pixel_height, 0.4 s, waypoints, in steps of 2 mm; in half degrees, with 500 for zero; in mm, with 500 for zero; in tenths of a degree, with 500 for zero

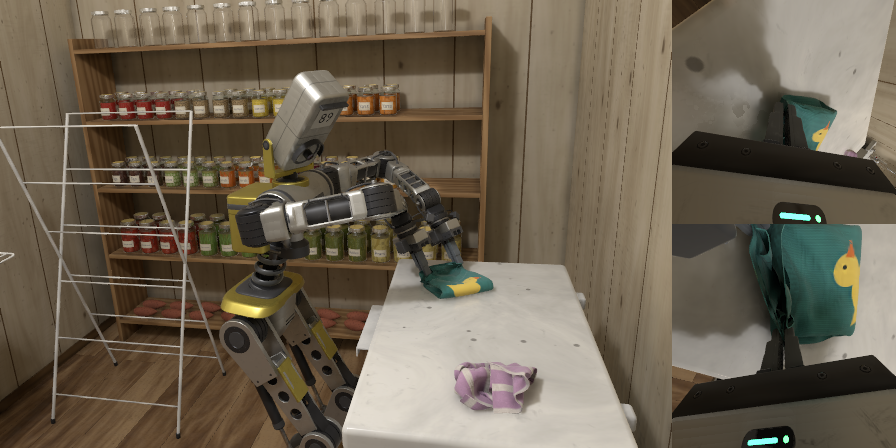R 232 645 1569, 39 90 -21, 47 -38 -79, 5. L 340 646 1636, 36 84 -41, 43 -54 -72, 5. Base. Camera 1535, -1 30 95, 100 4 0

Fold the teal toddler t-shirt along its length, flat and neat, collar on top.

R423272443486488490495 L453261442492489494502 B500500500
